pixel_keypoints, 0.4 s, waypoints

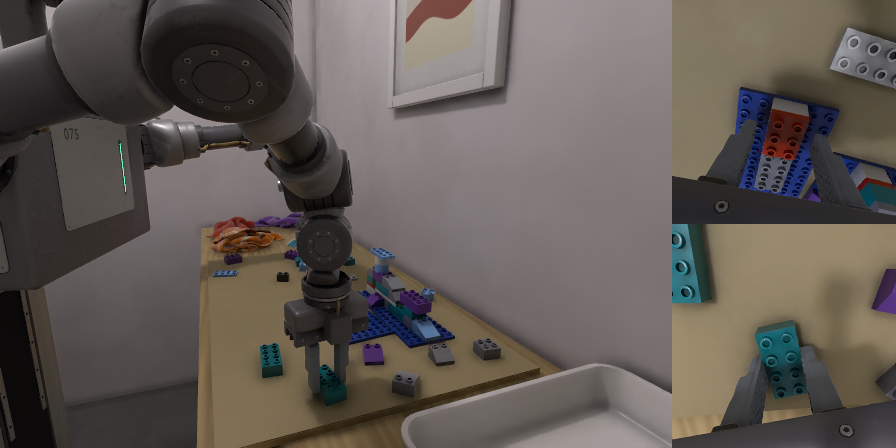R -13 224 533, 0 98 20, 89 -9 45, 31. L -28 132 880, 9 100 1, 91 -9 40, 50. Base. Camera 361, -1 -98 -20

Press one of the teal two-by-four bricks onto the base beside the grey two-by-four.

R490606496484724510497719484 L483499497 B500500500
